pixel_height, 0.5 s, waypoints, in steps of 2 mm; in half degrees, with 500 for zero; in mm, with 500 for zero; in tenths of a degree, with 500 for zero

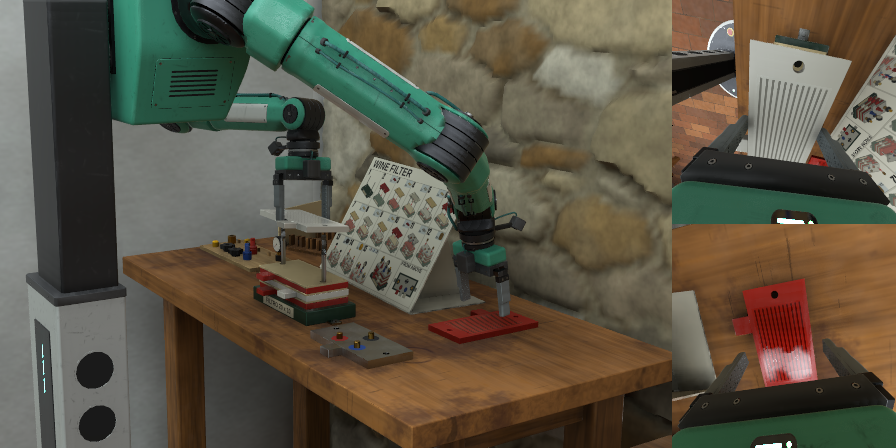R 295 580 1943, 14 99 9, 52 1 -85, 110. L -66 436 2085, 1 98 -20, 85 10 52, 99. Base. Camera 1457, 0 21 98, 100 0 0

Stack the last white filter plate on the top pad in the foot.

R483301438 L302217507500500500491 B500500500
